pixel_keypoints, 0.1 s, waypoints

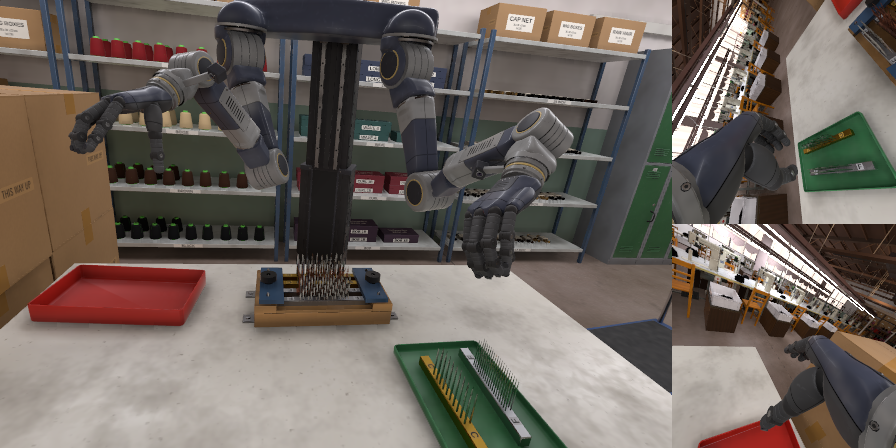R -334 -108 594, -8 99 -11, -47 -14 -87, 96, tips 15 -12 123, 21 106 124, 4 106 125, -13 107 122, -28 104 102. L 228 64 544, 2 100 -7, 87 2 49, 31, tips 15 -23 124, 21 -68 125, 4 -69 125, -12 -70 122, -28 -72 109. Base. Camera 417, 8 -94 -33

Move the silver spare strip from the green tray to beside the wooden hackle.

R302313524315431520252396514 L662498514683621455653619491t500499500i500500500m500500500r500500500l500500500 B500500500
